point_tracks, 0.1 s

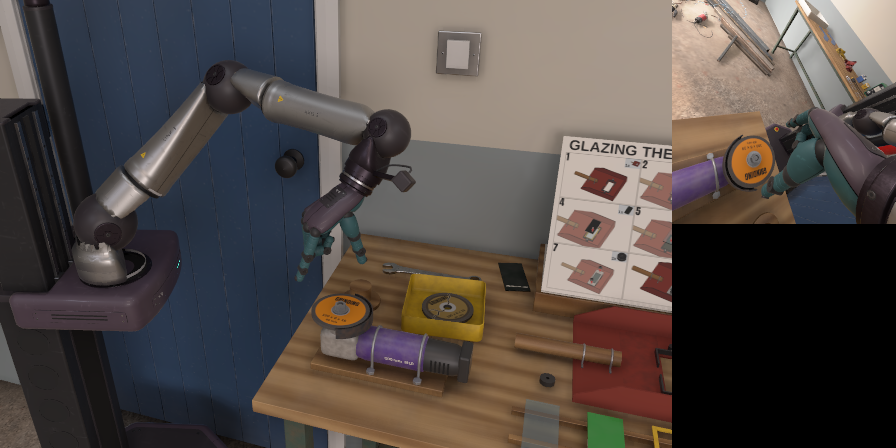R -9 70 1042, 3 88 47, -90 22 -37, 70, tips 15 -12 123, 15 103 124, 6 43 74, -10 41 65, -21 39 59. Base. Camera 735, -2 -88 -47
0: (327.3, 200.0, 0.986)
1: (353.7, 258.6, 1.059)
2: (304.7, 272.0, 1.025)
3: (0.015, -0.012, 0.123)
4: (0.015, 0.103, 0.124)
5: (0.006, 0.043, 0.074)
6: (-0.010, 0.041, 0.065)
7: (-0.021, 0.039, 0.059)
base: (0.000, 0.000, 0.000)

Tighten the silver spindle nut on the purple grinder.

0: (312.1, 172.5, 0.974)
1: (339.8, 233.7, 1.046)
2: (289.6, 246.3, 1.013)
3: (0.015, -0.011, 0.123)
4: (0.015, 0.106, 0.124)
5: (0.006, 0.044, 0.073)
6: (-0.010, 0.040, 0.066)
7: (-0.021, 0.039, 0.060)
